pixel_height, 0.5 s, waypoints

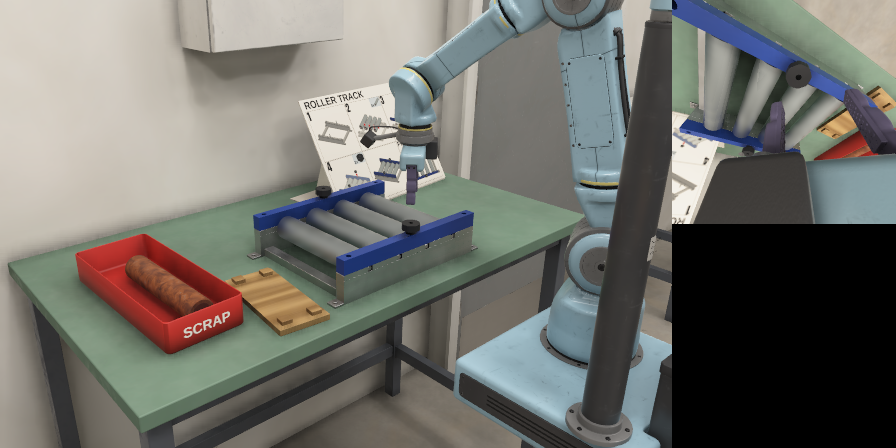R 146 409 1186, 1 100 1, -17 1 -98, 60. Base. Camera 589, 0 38 93, 100 1 0

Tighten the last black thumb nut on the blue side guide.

R413161229500500500500 B500500500
